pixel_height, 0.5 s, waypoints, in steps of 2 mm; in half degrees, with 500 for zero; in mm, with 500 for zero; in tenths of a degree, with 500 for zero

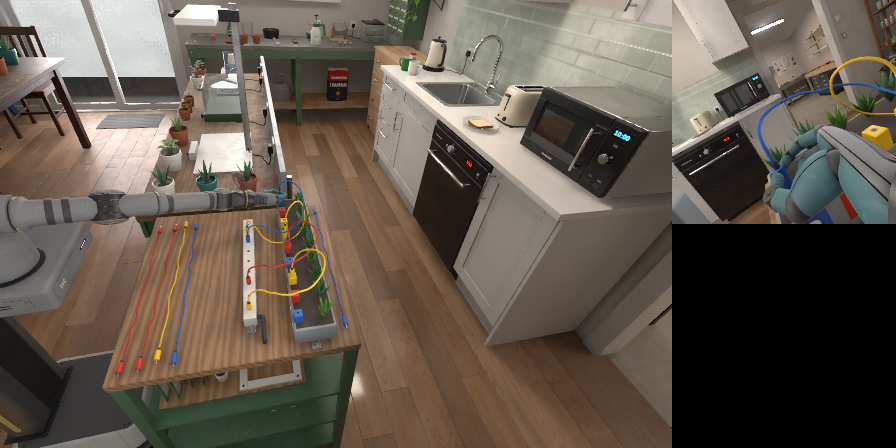R -160 687 1015, 44 29 85, 89 0 -46, 2, tips 17 28 90, 17 48 91, 6 38 52. Base. Camera 1595, 4 63 78, 100 -6 0

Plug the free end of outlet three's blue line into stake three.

R280194451500500500498t499512494i501487491m500500500 B500500500
